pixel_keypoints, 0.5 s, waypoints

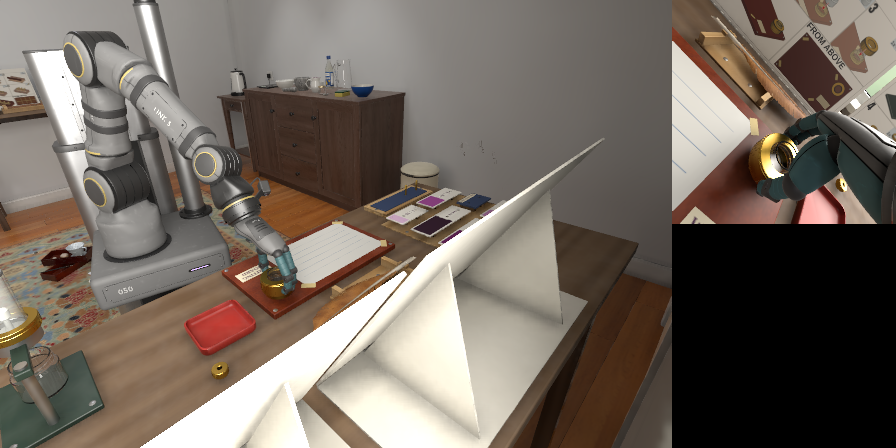R -103 94 634, 6 88 47, 71 30 -64, 52, tips 12 8 104, 18 73 105, 4 73 105. Base. Camera 1144, -5 -89 -45

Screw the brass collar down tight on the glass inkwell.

R433487504449565501434593498t504524496i499481498m500490499 B500500500
